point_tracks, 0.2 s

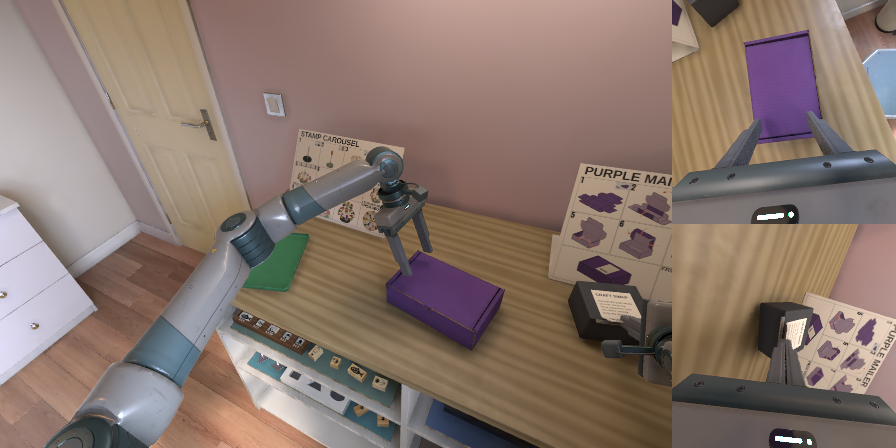R 587 197 719, 37 3 93, 7 -100 1, 0. L 200 86 889, 37 83 41, -66 55 -52, 84. Base. Camera 755, -10 -78 -62
0: (656.1, 337.5, 0.608)
1: (628.2, 326.7, 0.719)
2: (628.8, 316.6, 0.719)
10: (401.6, 217.1, 0.841)
11: (404.5, 270.8, 0.862)
12: (427.1, 245.7, 0.916)
base: (0.000, 0.000, 0.000)

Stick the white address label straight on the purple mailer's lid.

0: (656.2, 333.3, 0.607)
1: (628.3, 323.0, 0.719)
2: (629.0, 312.7, 0.719)
10: (401.6, 217.1, 0.841)
11: (404.4, 270.8, 0.863)
12: (427.0, 245.7, 0.916)
